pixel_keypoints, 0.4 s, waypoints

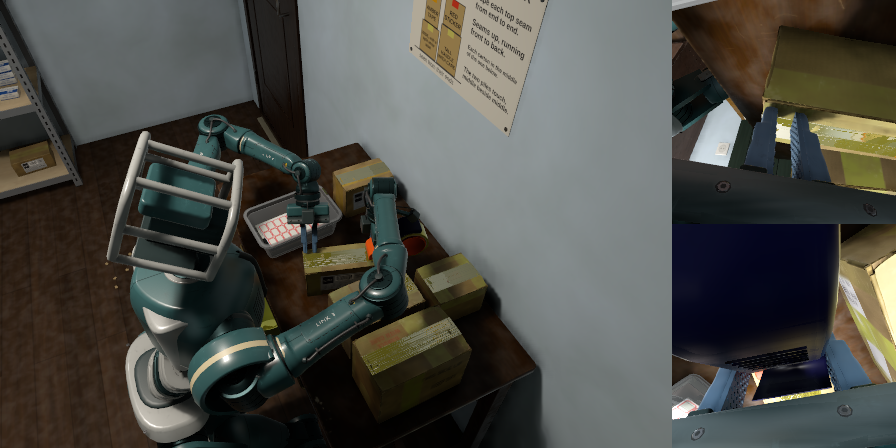R 107 63 1332, -2 69 73, 13 72 -68, 58. L -71 65 1349, 3 97 24, 100 -4 3, 14. Base. Camera 1895, -2 -68 -73

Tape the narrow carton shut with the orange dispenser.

R546488502546520500550548505 L471472502481535502466537502 B500500500
